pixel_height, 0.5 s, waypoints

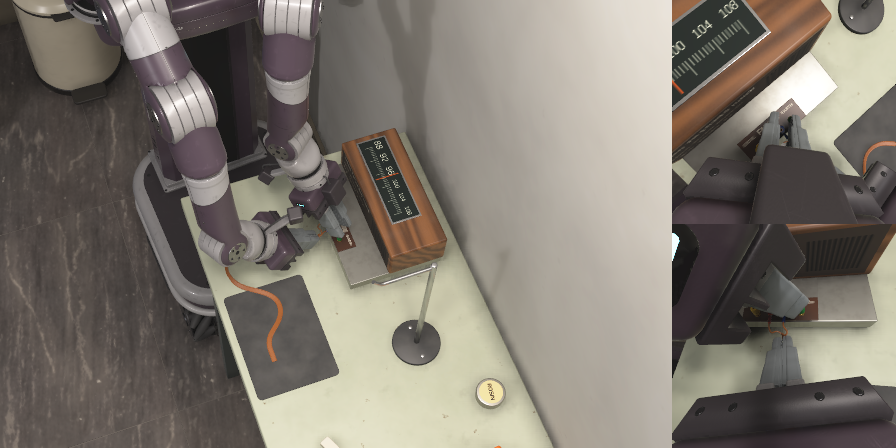R 0 1760 931, 62 68 39, 52 1 -85, 1. L 53 1731 945, 40 88 -25, -50 -2 -86, 16. Camera 1782, 2 88 48, 100 -3 0

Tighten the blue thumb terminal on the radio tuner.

R308239022500500500499 L337224050501496499484
